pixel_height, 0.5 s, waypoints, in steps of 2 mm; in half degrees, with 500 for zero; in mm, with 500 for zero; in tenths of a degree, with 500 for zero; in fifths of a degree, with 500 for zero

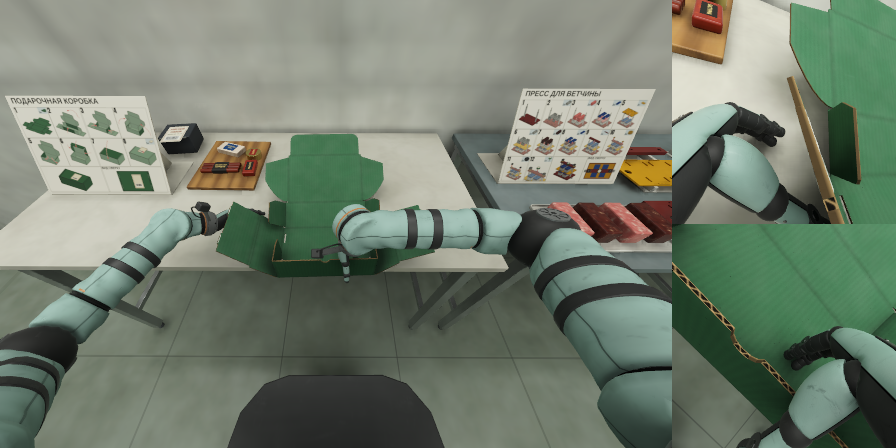R 24 517 279, 2 95 -32, -6 32 95, 81, tips 13 -6 103, 18 89 104, 4 88 105. L -227 509 415, 90 43 -5, 9 -31 -95, 81, tips 13 9 104, 18 -88 105, 3 -88 105. Base. Head 0 43. Camera 1347, 0 78 63, 100 0 0

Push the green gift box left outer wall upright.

R345268409495500500500t501500500i500500501m499504501 L278217420489522476500t500500501i500500500m500499500 B500500500
